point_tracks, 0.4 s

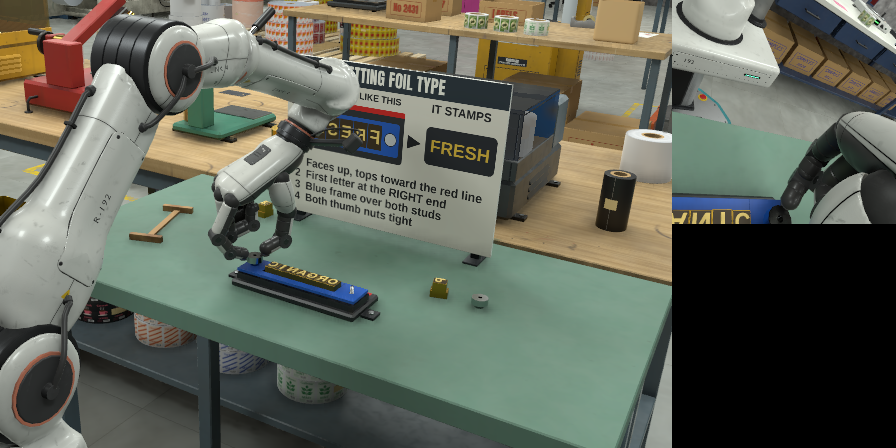R -133 54 1236, -5 93 37, -87 14 -47, 8, tips 24 45 154, 25 86 156, 9 63 90, -14 60 81, -31 60 73. Base. Camera 553, 4 -93 -37
0: (252.4, 185.9, 1.191)
1: (259.7, 255.6, 1.242)
2: (243.4, 258.5, 1.229)
3: (0.024, 0.045, 0.154)
4: (0.025, 0.086, 0.156)
5: (0.009, 0.063, 0.090)
6: (-0.014, 0.060, 0.081)
7: (-0.031, 0.060, 0.073)
base: (0.000, 0.000, 0.000)

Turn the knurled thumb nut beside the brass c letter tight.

0: (250.6, 187.5, 1.189)
1: (255.6, 254.8, 1.248)
2: (244.1, 262.3, 1.220)
3: (0.024, 0.042, 0.155)
4: (0.024, 0.091, 0.156)
5: (0.009, 0.062, 0.096)
6: (-0.014, 0.059, 0.084)
7: (-0.030, 0.058, 0.076)
